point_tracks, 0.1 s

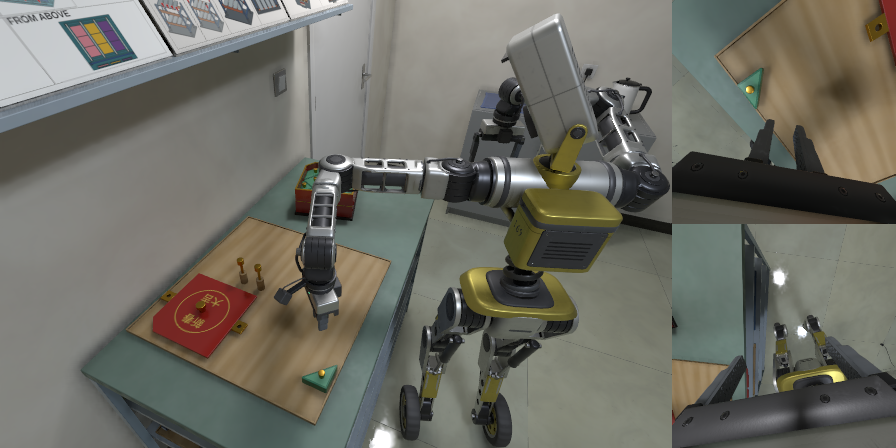R 479 -196 1085, -2 78 62, 100 5 -4, 110. L -36 217 807, -2 78 63, -34 -59 73, 28. Base. Camera 1664, 2 -78 -62
0: (502.8, 121.8, 1.011)
1: (469.2, 158.3, 1.088)
2: (512.1, 160.3, 1.083)
10: (318.5, 282.5, 0.731)
11: (316.0, 309.7, 0.824)
12: (322.4, 326.1, 0.789)
base: (0.000, 0.000, 0.000)

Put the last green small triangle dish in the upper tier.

0: (502.8, 121.8, 1.011)
1: (469.2, 158.3, 1.087)
2: (512.1, 160.3, 1.083)
10: (319.3, 307.2, 0.706)
11: (315.5, 333.1, 0.798)
12: (323.9, 350.4, 0.764)
